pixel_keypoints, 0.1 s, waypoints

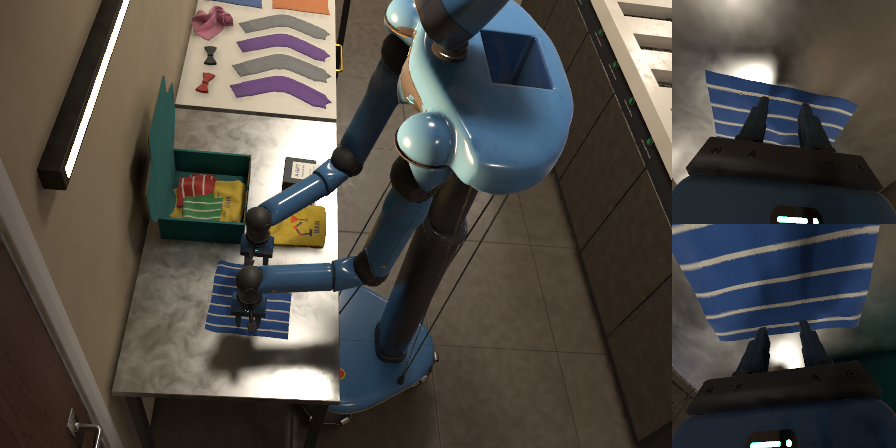R -245 122 1907, -13 60 79, -99 -9 -9, 43. L -252 282 1785, -13 61 78, -99 -9 -9, 43. Base. Camera 1653, 13 -60 -79

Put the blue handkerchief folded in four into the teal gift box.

R421531510430565509410562509 L412618510400648509422650510 B500500500
